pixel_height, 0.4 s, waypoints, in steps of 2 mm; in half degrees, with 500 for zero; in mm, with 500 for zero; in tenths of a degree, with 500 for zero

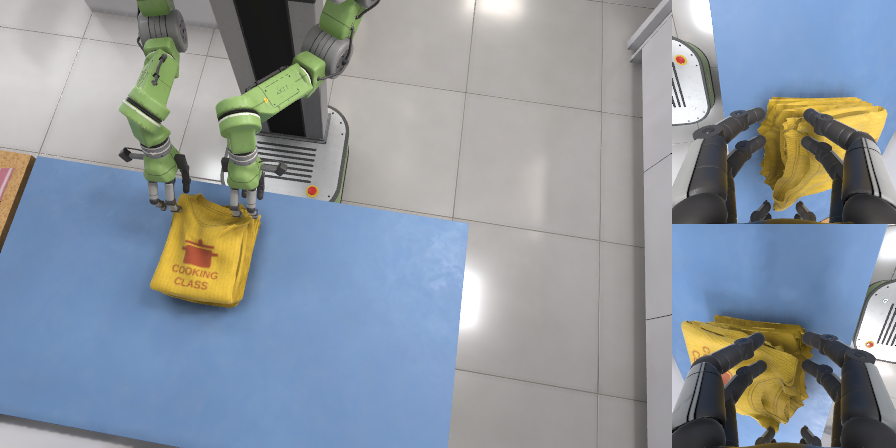R -385 1100 413, -2 93 -37, 10 37 92, 41, tips 18 -29 146, 18 28 146, -18 29 146, -18 -29 147. L -208 1100 397, -6 93 -36, -10 -37 -93, 42, tips 18 29 147, 18 -29 147, -18 -29 147, -18 29 147. Base. Camera 2000, -1 95 30, 100 1 0

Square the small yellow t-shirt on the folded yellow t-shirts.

R174193456508501497499t500500500i500500500m500500500r500500500 L246200456509503502499t500500500i500500500m500499500r500500500 B500500500
